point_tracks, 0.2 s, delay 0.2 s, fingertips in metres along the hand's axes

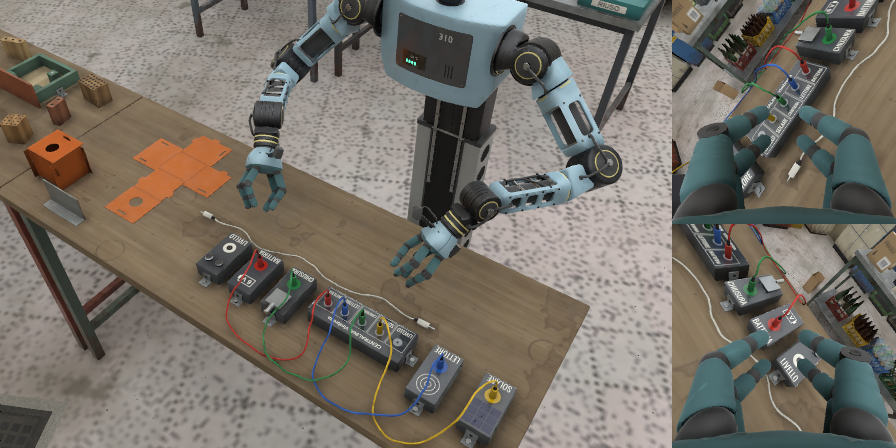R -180 -48 1508, -7 99 -13, -86 -13 -49, 30, tips 18 -23 131, 19 23 131, -19 23 131, -19 -23 131. L 146 103 1360, -70 68 20, -6 -34 94, 30, tips 19 23 131, 19 -23 131, -19 -23 131, -19 23 131. Base. Camera 1194, 0 -70 -72
0: (264.0, 154.0, 1.523)
1: (269.0, 204.4, 1.520)
2: (249.9, 201.3, 1.495)
3 thumb: (0.018, -0.023, 0.131)
4 index: (0.019, 0.023, 0.131)
5 middle: (-0.019, 0.023, 0.131)
6 ring: (-0.019, -0.023, 0.131)
10: (443.6, 233.0, 1.335)
11: (400.7, 265.9, 1.383)
12: (404.5, 275.6, 1.336)
13 thumb: (0.019, 0.023, 0.131)
14 index: (0.019, -0.023, 0.131)
15 middle: (-0.019, -0.023, 0.131)
16 ring: (-0.019, 0.023, 0.131)
base: (0.000, 0.000, 0.000)

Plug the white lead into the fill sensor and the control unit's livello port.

0: (248.3, 146.0, 1.523)
1: (252.1, 195.7, 1.552)
2: (234.8, 194.8, 1.520)
10: (438.6, 228.9, 1.323)
11: (408.6, 268.1, 1.389)
12: (407.0, 277.0, 1.342)
16 ring: (-0.019, 0.024, 0.131)
